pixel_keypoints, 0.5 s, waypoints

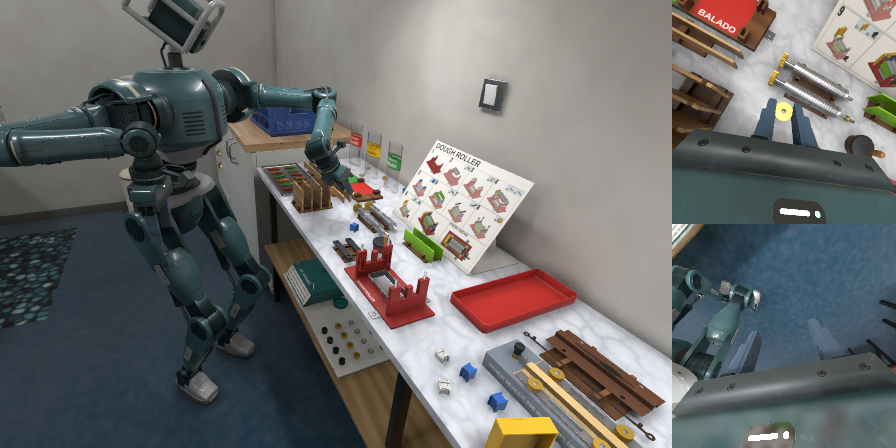R -396 14 818, -3 87 48, 12 49 -87, 66. L 37 -117 1217, 43 52 74, 66 38 -65, 22. Base. Camera 597, 4 -88 -48

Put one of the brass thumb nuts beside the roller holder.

R315434501 L493447524511478528507475516 B500500500
